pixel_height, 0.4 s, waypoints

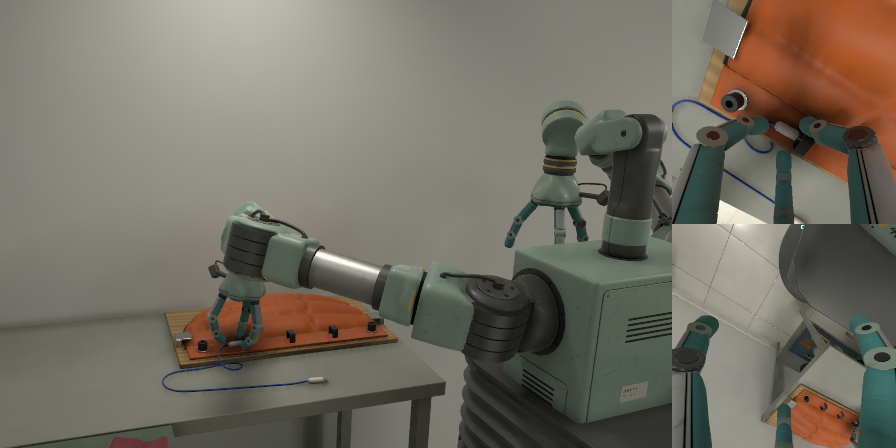R 426 350 1243, 0 100 0, -92 0 -39, 142, tips 0 -82 147, 71 41 147, -71 41 147. L -185 566 1270, -13 99 -5, 17 7 98, 39, tips 0 28 146, 24 -14 146, -24 -14 146. Base. Camera 607, 1 24 97, 100 -3 0

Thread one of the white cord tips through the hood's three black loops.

R549248257500500500500 L237336039504500489499t500500500i499500500m501500500 B500500500
